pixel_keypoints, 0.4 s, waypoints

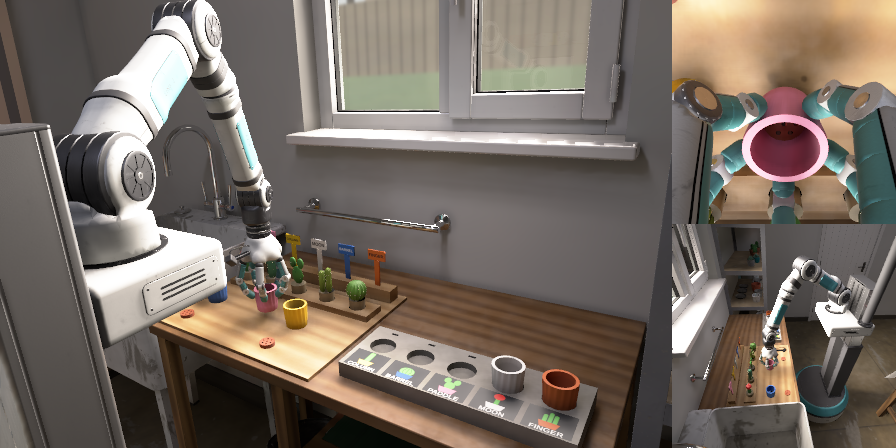R -177 168 1264, 7 95 31, 0 -31 95, 51, tips 0 -33 147, 33 -10 146, 20 27 147, -20 27 146, -31 -10 146. Base. Camera 1383, -7 -95 -31

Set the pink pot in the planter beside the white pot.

R436497456441575462443562453t500512496i484505494m489486493r511487494l514505494 B500500500
